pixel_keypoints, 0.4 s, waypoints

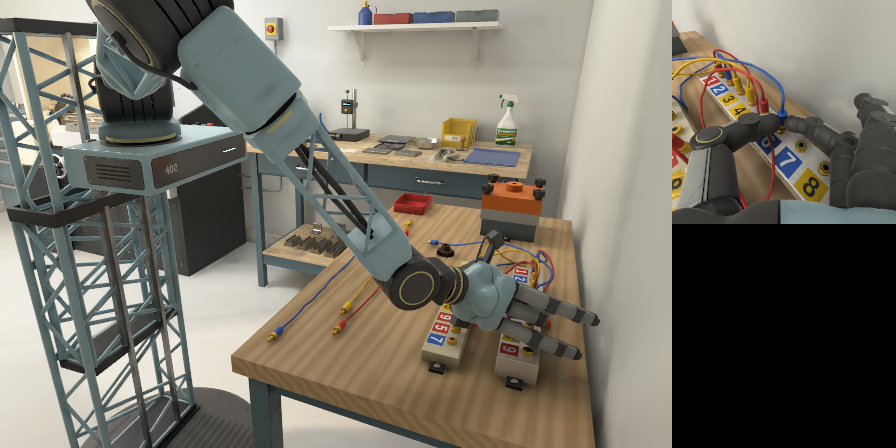R 343 141 789, 87 24 42, 34 32 -88, 4, tips 0 -17 159, 30 99 174, 0 11 162, -30 99 174. Base. Camera 1350, 0 -94 -35

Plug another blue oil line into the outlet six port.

R645584500689596504706613483t500493498i500525483m500511499r500526482 B500500500
